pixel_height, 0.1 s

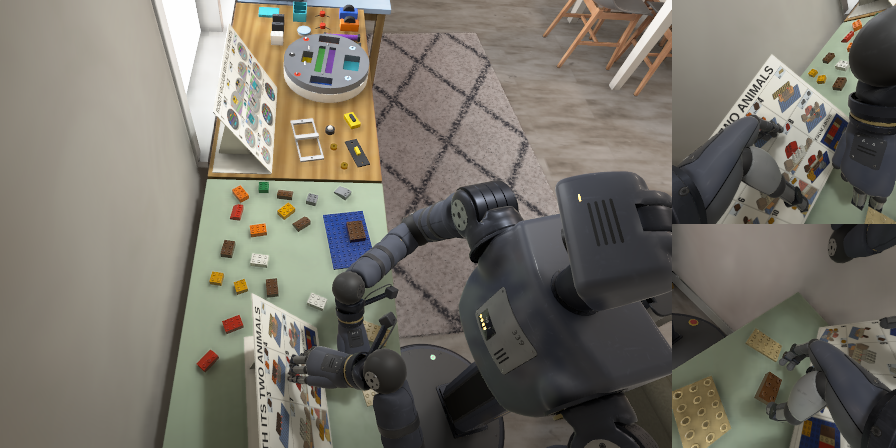R 135 1102 333, -1 100 0, 23 0 -97, 59, tips 15 10 124, 24 83 126, 6 84 126, -10 40 66, -22 39 60. L 48 957 260, 0 100 0, 94 0 -34, 96, tips 15 12 123, 21 -106 124, 4 -106 125, -13 -107 122, -28 -104 102. Base. Camera 1159, 6 83 55, 100 -8 0

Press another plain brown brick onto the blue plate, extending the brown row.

R355359051500500500499t500499500i500500500m500500500r500500500l500500500 L323370202 B500500500
